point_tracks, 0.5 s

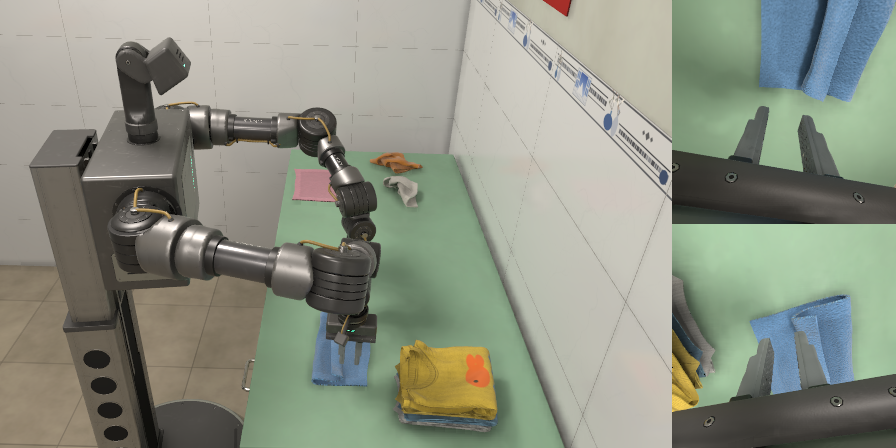R 31 311 1353, -4 85 53, -100 -7 4, 23. L 49 182 1561, -3 85 53, -100 -7 4, 32. Base. Camera 1838, 3 -85 -53
0: (351.1, 317.7, 1.290)
1: (357.8, 357.7, 1.352)
2: (339.3, 356.2, 1.354)
10: (355.7, 254.0, 1.497)
11: (343.6, 290.1, 1.562)
12: (363.0, 291.5, 1.560)
base: (0.000, 0.000, 0.000)

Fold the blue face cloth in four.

0: (338.0, 317.8, 1.332)
1: (340.3, 356.2, 1.395)
2: (331.9, 355.5, 1.396)
10: (339.6, 273.1, 1.475)
11: (334.1, 309.3, 1.539)
12: (341.6, 309.9, 1.538)
